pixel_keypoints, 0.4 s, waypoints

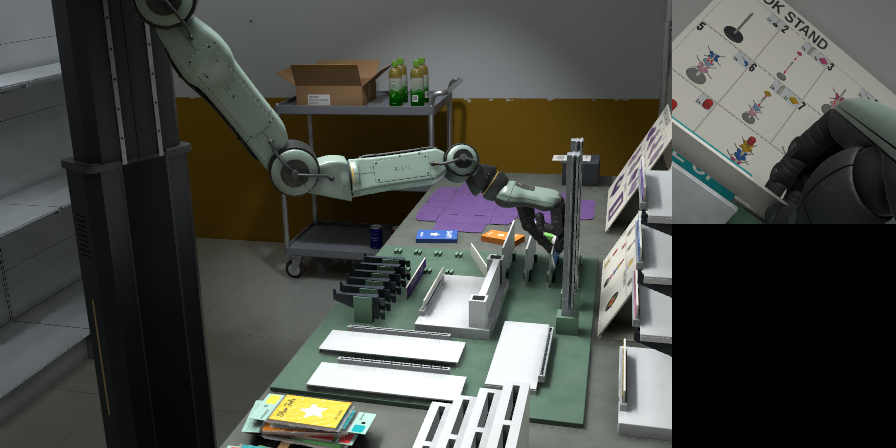R 454 42 1751, 37 91 19, 89 -29 -36, 0, tips 20 47 147, 30 64 149, 9 64 149, -13 52 67. Base. Camera 705, -5 -95 -30

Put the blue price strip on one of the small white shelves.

R697430495711512495720508495t501511496i499495498m499495498r500500500 B500500500
